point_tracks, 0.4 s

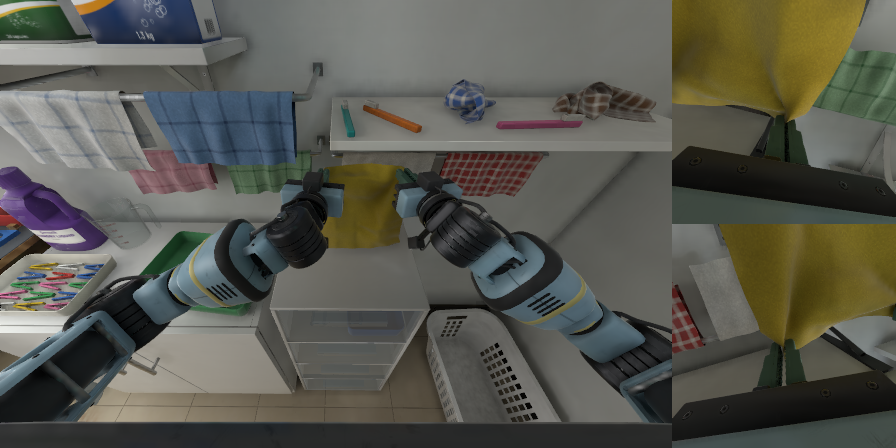R 150 -109 495, -20 -62 76, -98 14 -15, 6. L -28 -109 497, 14 -62 77, -99 -11 9, 2. Base. Head 0 43. Camera 1398, 0 -73 -68
0: (431.3, 203.7, 0.404)
1: (408.2, 173.1, 0.497)
2: (397.1, 174.3, 0.493)
10: (310.0, 204.0, 0.405)
11: (317.3, 173.5, 0.498)
12: (327.2, 174.4, 0.496)
base: (0.000, 0.000, 0.000)
head: (0.001, 0.752)

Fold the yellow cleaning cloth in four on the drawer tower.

0: (431.3, 203.7, 0.404)
1: (408.3, 173.0, 0.497)
2: (397.0, 174.3, 0.493)
10: (310.0, 204.0, 0.405)
11: (317.9, 173.6, 0.498)
12: (326.7, 174.3, 0.496)
